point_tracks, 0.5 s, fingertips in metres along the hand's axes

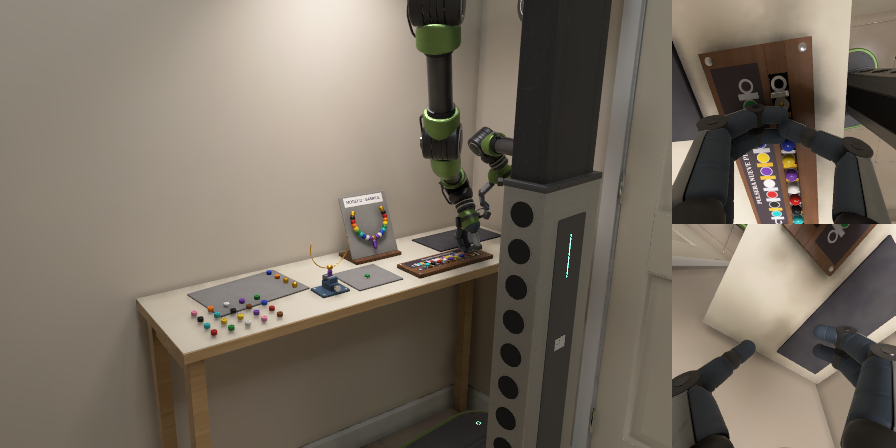R 546 -54 2064, 0 93 36, -98 -8 20, 60, tips 0 -39 137, 12 38 139, -12 38 139. L 428 94 1973, 11 92 38, 35 32 -88, 0, tips 0 4 126, 12 -5 130, -12 -5 128. Base. Camera 1487, -1 -96 -29
0: (501.2, 172.7, 2.021)
1: (509.9, 207.9, 2.056)
2: (485.4, 206.1, 2.073)
3 thumb: (0.000, -0.039, 0.137)
4 index: (0.012, 0.038, 0.139)
5 middle: (-0.012, 0.038, 0.139)
10: (467.2, 217.7, 1.928)
11: (469.9, 253.3, 1.964)
12: (466.5, 251.1, 1.982)
13 thumb: (0.000, 0.004, 0.126)
14 index: (0.012, -0.005, 0.130)
15 middle: (-0.012, -0.005, 0.128)
base: (0.000, 0.000, 0.000)

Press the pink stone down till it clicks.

0: (501.1, 172.6, 2.020)
1: (509.9, 207.9, 2.056)
2: (485.5, 206.1, 2.072)
10: (467.0, 222.9, 1.931)
11: (469.8, 258.4, 1.967)
12: (466.4, 256.1, 1.985)
13 thumb: (0.000, 0.003, 0.128)
14 index: (0.012, -0.004, 0.130)
15 middle: (-0.012, -0.003, 0.130)
